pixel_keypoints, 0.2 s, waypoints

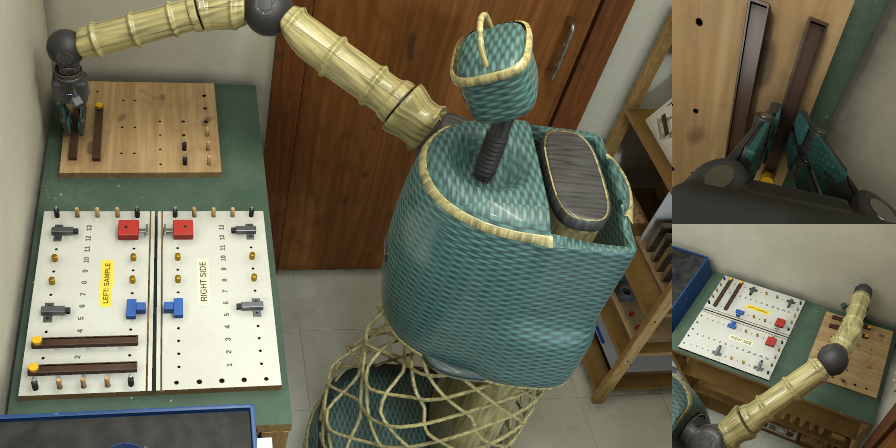R -660 -253 2096, -13 68 72, -98 1 -20, 19. Base. Camera 1472, 14 -68 -72

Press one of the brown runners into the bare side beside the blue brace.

R234282492243340491235340493 B500500500
